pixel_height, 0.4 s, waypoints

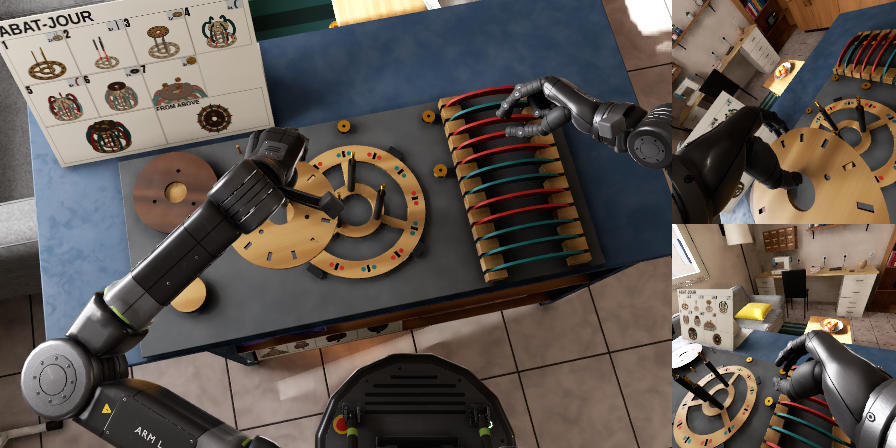R 268 929 425, -69 71 -10, -24 -10 97, 14, tips 15 32 124, 24 61 126, 6 61 125, -10 40 66, -21 39 60. L -77 926 335, 0 100 0, -22 0 -98, 62, tips 14 -2 124, 24 -78 125, 7 -79 125, -10 -42 56, -22 -42 51. Base. Camera 1165, -1 96 27, 100 1 0

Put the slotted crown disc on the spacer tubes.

R511120236500500500499t500500500i500500500m500500500r500500500l500500500 L370140226501515500485t502477499i499512498m500509498r500500500l501501500 B500500500
